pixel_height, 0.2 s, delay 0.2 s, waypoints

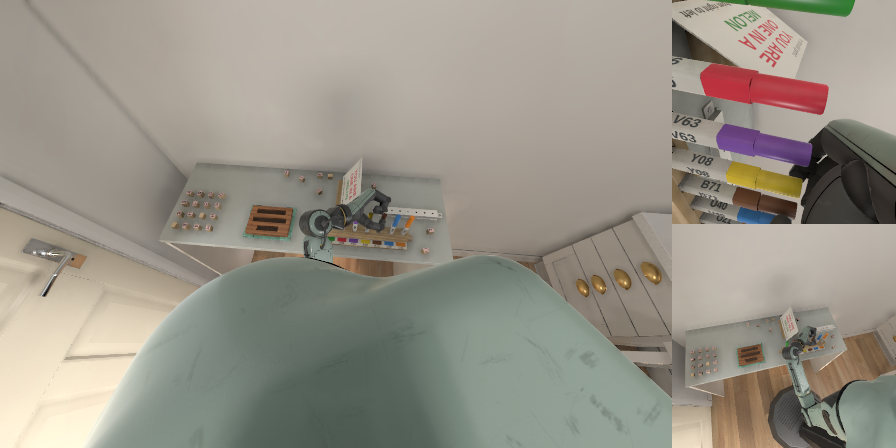R 165 630 361, 87 47 -16, 23 -9 97, 12, tips 22 34 129, 23 79 131, 8 52 89, -13 49 79. Base. Head -33 62. Camera 775, 0 88 47, 100 0 0

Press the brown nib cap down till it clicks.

R385211171500500500499t500501500i500500499m500500501r500500500 B500500500 E502500
